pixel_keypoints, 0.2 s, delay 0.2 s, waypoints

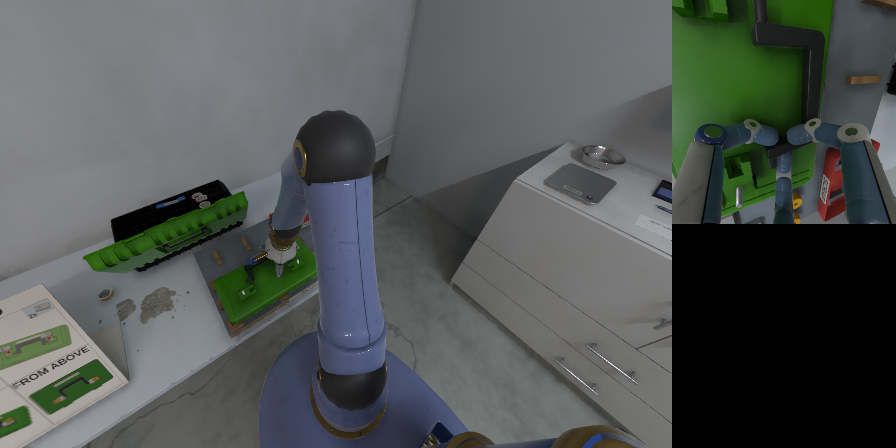R -183 114 809, -26 45 85, -8 -89 45, 15, tips 0 -16 130, 13 5 131, -15 8 131. Base. Camera 724, 0 -68 -73

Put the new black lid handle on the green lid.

R445529498442562496442541501t500497500i503502500m497502500 B500500500
